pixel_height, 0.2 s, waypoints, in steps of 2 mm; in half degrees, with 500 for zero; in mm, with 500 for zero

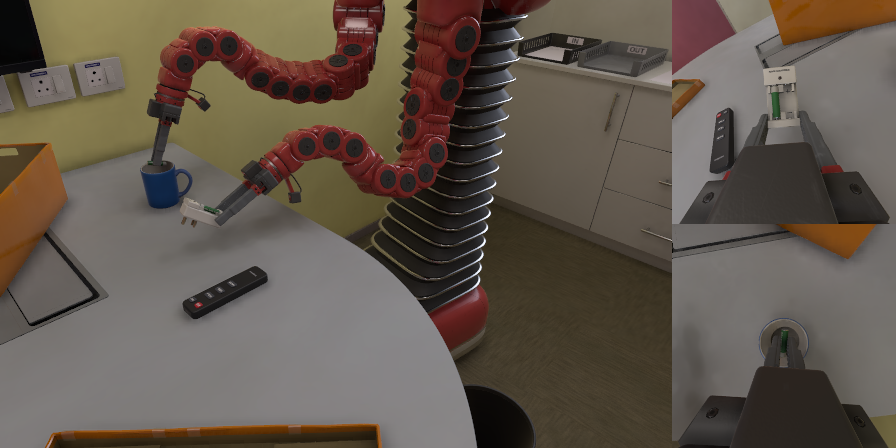R -424 479 1088, -31 92 -26, -51 7 86, 9. L -245 523 896, -72 47 -51, -45 24 86, 43. Camera 1344, 0 52 86, 100 0 0

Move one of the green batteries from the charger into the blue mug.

R157174413506500494491 L217215410500500500490
